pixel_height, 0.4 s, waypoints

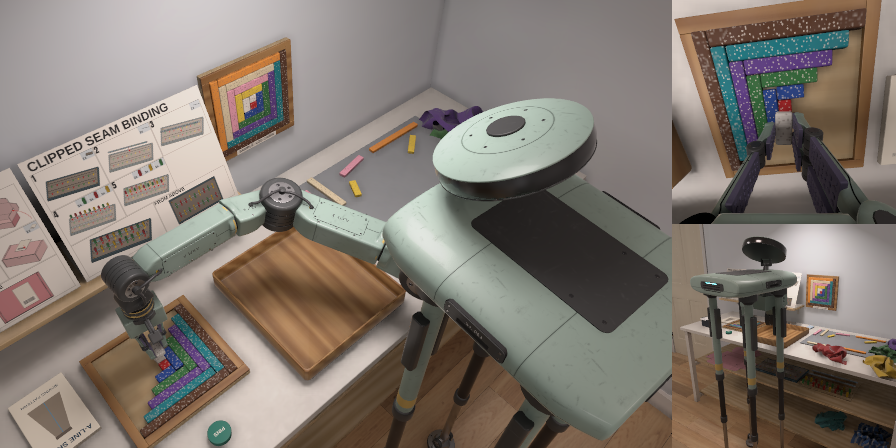R -383 1113 640, 1 100 0, -81 1 -59, 21. Base. Camera 1203, 2 74 67, 100 -2 0

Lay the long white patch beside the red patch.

R147358060500488501490
